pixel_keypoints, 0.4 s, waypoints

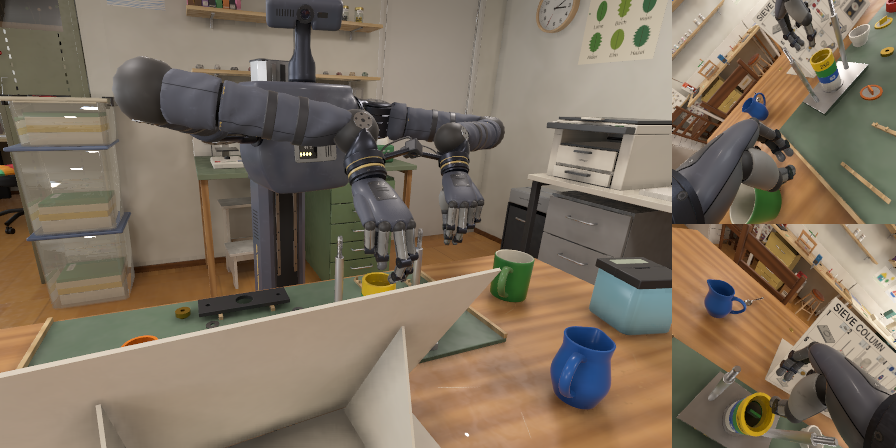R 83 67 583, -1 95 30, 39 28 -88, 30, tips 15 23 124, 24 68 126, 6 69 126, -10 41 66, -21 39 59. L 243 26 813, -2 95 30, -4 -30 95, 11, tips 15 -34 124, 24 -60 126, 6 -60 126, -10 -40 66, -21 -39 59. Base. Camera 411, 2 -95 -31

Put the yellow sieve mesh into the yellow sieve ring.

R524485416518600406522612439t501517497i499487498m500487497r500500498l500501498 L618434500t500500500m500500500r500500500l500500500 B500500500
